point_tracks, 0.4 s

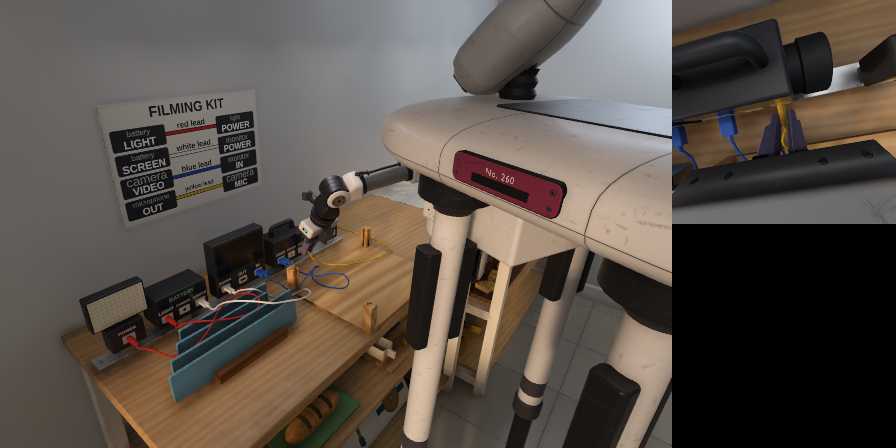R -84 73 1150, -36 69 63, 64 -31 70, 10. Base. Camera 606, 1 -91 -42
0: (319.8, 219.2, 1.074)
1: (302.4, 250.1, 1.139)
2: (309.6, 246.4, 1.160)
base: (0.000, 0.000, 0.000)

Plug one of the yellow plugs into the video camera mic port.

0: (320.2, 219.1, 1.073)
1: (300.5, 251.2, 1.131)
2: (312.0, 245.1, 1.165)
